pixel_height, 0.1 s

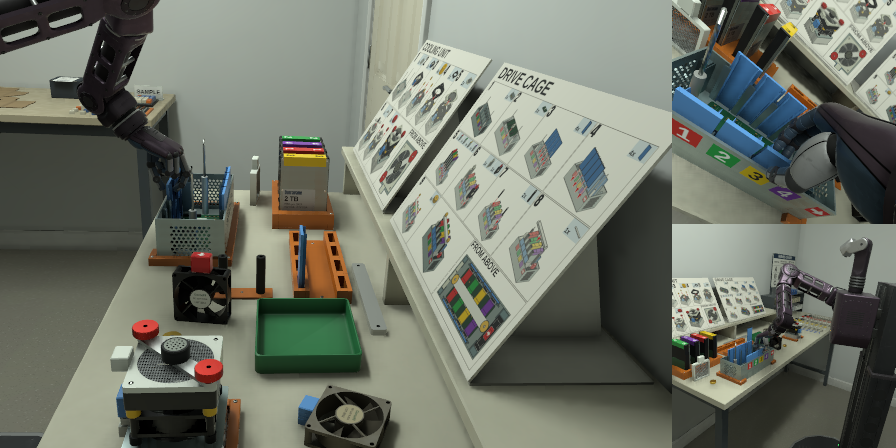R -297 349 1033, 6 100 2, 100 -6 2, 16, tips 12 25 104, 19 53 105, 5 54 105, -8 34 54, -18 32 49. Base. Camera 458, 2 37 93, 100 -6 0

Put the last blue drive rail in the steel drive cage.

R169182112500500500501t500500500i500500500r500500501l500500500 B500500500
